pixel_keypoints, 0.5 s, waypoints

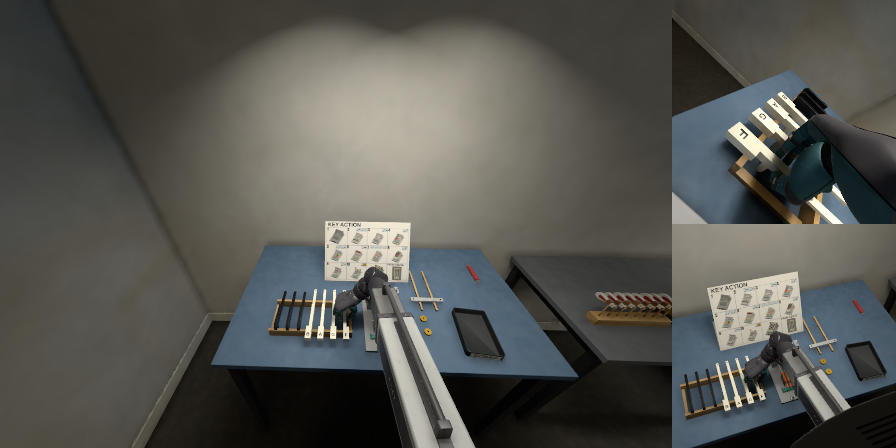R 35 378 902, 0 84 55, -100 5 -7, 17, tips 15 32 122, 23 64 123, 6 63 123, -8 30 76, -17 30 67. Base. Camera 872, 0 -83 -56

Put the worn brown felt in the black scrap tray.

R512589461518621462504621467t500492500i501509500m500509499r500501502l499502503 B500500500
